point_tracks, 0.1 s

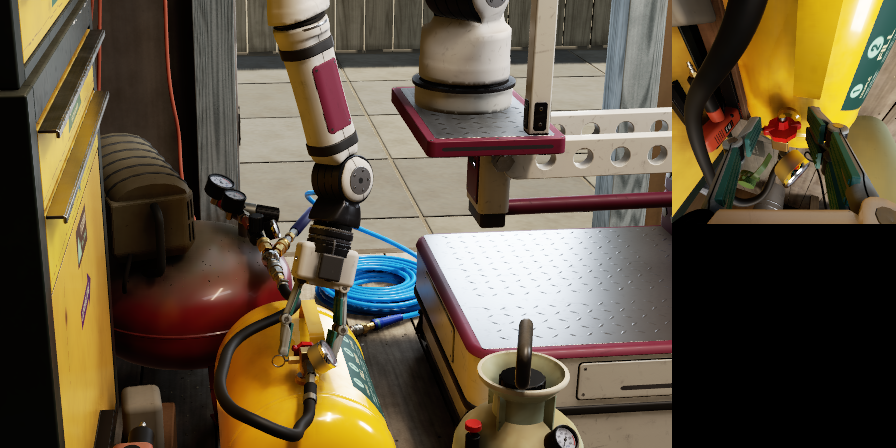R -40 175 1587, -20 98 -4, 96 20 21, 54. Camera 1015, 0 -94 -34
0: (323.8, 263.6, 1.592)
1: (281.8, 342.0, 1.579)
2: (331.8, 351.3, 1.595)

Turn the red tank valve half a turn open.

0: (309.2, 261.5, 1.588)
1: (279.4, 345.4, 1.581)
2: (330.9, 346.9, 1.592)
